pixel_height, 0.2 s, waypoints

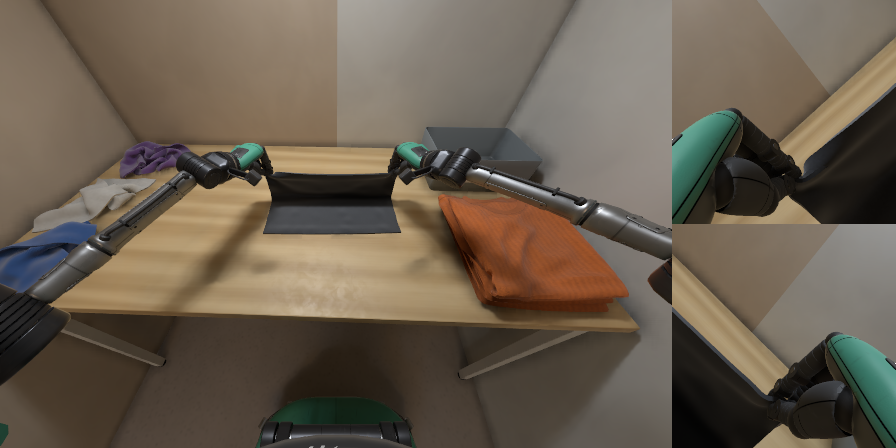R 169 376 557, -17 88 45, -32 -48 82, 0, tips 16 41 125, 21 54 127, 3 47 125, -13 47 122, -28 49 110. L -200 376 554, 14 88 46, -28 48 -83, 0, tips 13 -45 123, 22 -52 126, 4 -49 126, -12 -47 122, -28 -49 109. Base. Head 0 40. Camera 495, 0 73 68, 100 0 0

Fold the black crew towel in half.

R393177109501500500501t506545472i497472486m503487492r500500500l500500500 L266178108501500500500t509462475i495528485m502513492l500499500 B500500500 E500500
